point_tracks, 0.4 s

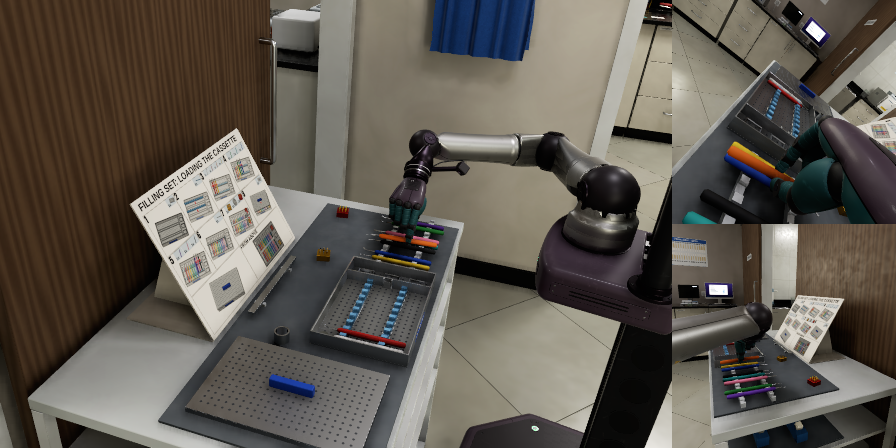R 169 30 1457, -14 97 20, -28 15 -95, 0, tips 15 39 124, 16 59 125, 7 44 64, -10 41 57, -21 41 52. Base. Camera 1646, 5 -87 -48
0: (416.6, 185.1, 1.433)
1: (408.9, 235.4, 1.466)
2: (407.4, 236.9, 1.447)
3: (0.015, 0.039, 0.124)
4: (0.016, 0.059, 0.125)
5: (0.007, 0.044, 0.064)
6: (-0.010, 0.041, 0.057)
7: (-0.021, 0.041, 0.052)
base: (0.000, 0.000, 0.000)

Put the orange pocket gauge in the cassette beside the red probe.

0: (405.9, 207.9, 1.325)
1: (398.4, 260.1, 1.367)
2: (396.5, 262.7, 1.349)
3: (0.016, 0.049, 0.120)
4: (0.017, 0.048, 0.121)
5: (0.007, 0.045, 0.063)
6: (-0.010, 0.042, 0.057)
7: (-0.021, 0.041, 0.051)
